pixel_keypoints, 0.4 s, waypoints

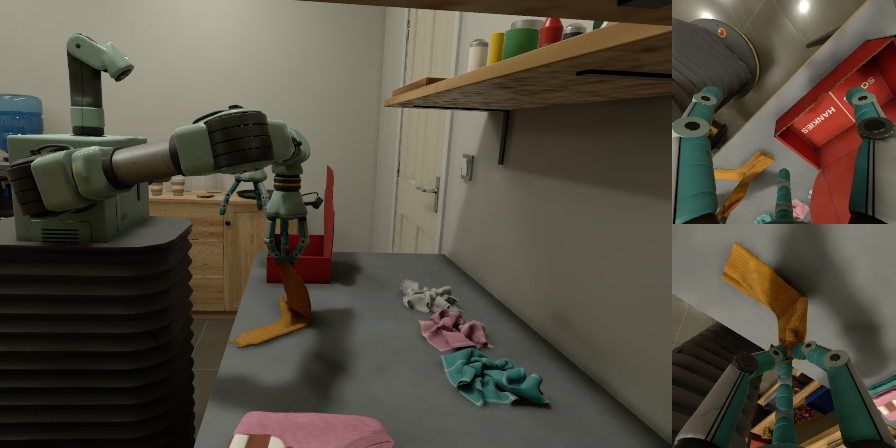R -114 71 1028, -5 98 20, 21 20 -96, 3, tips 0 -2 147, 9 10 145, -11 8 147. L -257 -41 1376, -4 98 20, 18 -19 97, 142, tips 0 82 147, 71 -41 147, -71 -41 147. Base. Camera 443, 4 -98 -20

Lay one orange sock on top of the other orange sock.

R436509464439586473431594456t500522484i477482482m527482478 L415419500423472500404485500 B500500500
